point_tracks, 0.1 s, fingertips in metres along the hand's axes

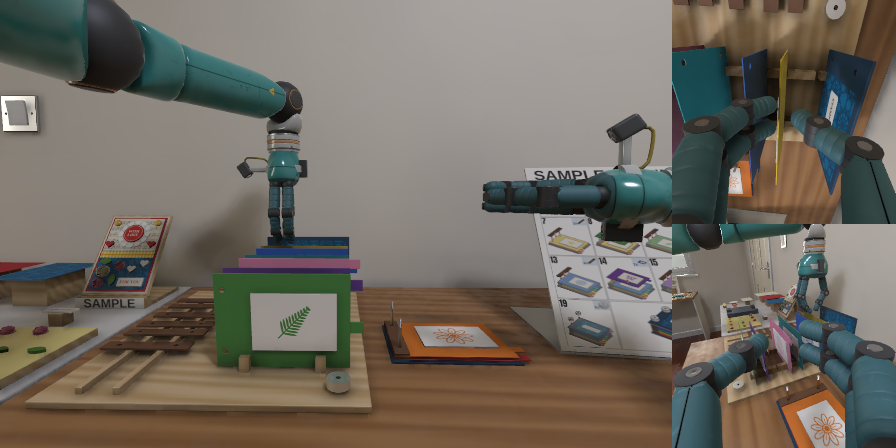R 191 -32 387, -92 -3 39, 40 -7 92, 26, tips 0 -22 145, 12 21 146, -12 21 147. L -93 17 607, 1 100 7, 2 -7 100, 12, tips 0 15 146, 12 -14 146, -12 -15 147. Base. Head 36 4. Camera 212, 0 -100 -8
0: (626.7, 196.0, 0.340)
1: (498.5, 195.9, 0.367)
2: (496.3, 196.0, 0.408)
3 thumb: (0.000, -0.022, 0.145)
4 index: (0.012, 0.021, 0.146)
5 middle: (-0.012, 0.021, 0.147)
10: (283.2, 166.5, 0.599)
11: (286.3, 231.4, 0.624)
12: (283.2, 233.2, 0.591)
13 thumb: (0.000, 0.015, 0.146)
14 index: (0.012, -0.014, 0.146)
15 middle: (-0.012, -0.015, 0.147)
base: (0.000, 0.000, 0.000)
head: (0.620, 0.077)

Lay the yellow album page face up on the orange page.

0: (627.1, 196.1, 0.340)
1: (498.8, 195.9, 0.366)
2: (496.6, 196.0, 0.408)
3 thumb: (0.000, -0.022, 0.146)
10: (282.5, 171.1, 0.598)
11: (285.7, 235.9, 0.623)
12: (282.6, 238.0, 0.590)
14 index: (0.012, -0.015, 0.146)
